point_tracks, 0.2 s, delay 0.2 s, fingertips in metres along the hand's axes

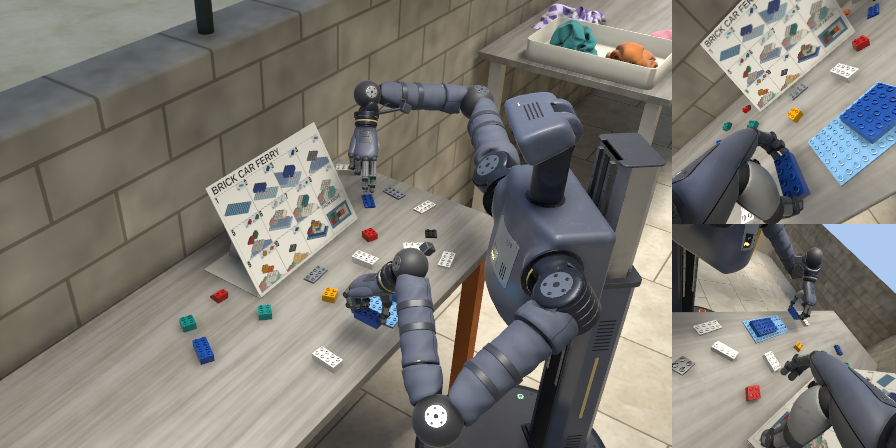R 89 -121 1945, 0 82 57, -9 57 -82, 77, tips 15 1 125, 24 93 125, 6 93 125, -10 40 66, -21 39 60. L 76 200 1648, 0 82 57, 80 35 -50, 57, tips 15 -12 125, 23 -84 125, 6 -84 125, -10 -40 60, -21 -39 55. Base. Camera 1177, 0 -82 -57
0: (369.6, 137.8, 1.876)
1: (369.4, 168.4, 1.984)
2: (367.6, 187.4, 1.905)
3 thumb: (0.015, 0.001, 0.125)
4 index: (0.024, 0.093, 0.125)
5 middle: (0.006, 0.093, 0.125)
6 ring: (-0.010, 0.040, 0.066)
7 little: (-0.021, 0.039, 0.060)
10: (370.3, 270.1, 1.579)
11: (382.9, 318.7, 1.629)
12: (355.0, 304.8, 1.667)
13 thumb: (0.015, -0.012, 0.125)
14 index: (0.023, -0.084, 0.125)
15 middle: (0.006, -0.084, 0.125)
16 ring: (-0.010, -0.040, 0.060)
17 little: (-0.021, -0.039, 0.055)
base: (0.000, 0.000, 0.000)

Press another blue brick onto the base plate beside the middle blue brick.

0: (369.6, 137.8, 1.876)
1: (369.4, 168.4, 1.985)
2: (367.6, 187.4, 1.905)
6 ring: (-0.010, 0.040, 0.065)
7 little: (-0.021, 0.040, 0.060)
10: (387.3, 245.3, 1.649)
11: (396.8, 290.8, 1.704)
12: (373.4, 281.7, 1.731)
13 thumb: (0.019, -0.053, 0.113)
14 index: (0.022, -0.061, 0.122)
15 middle: (0.006, -0.061, 0.119)
16 ring: (-0.010, -0.041, 0.058)
17 little: (-0.021, -0.041, 0.052)
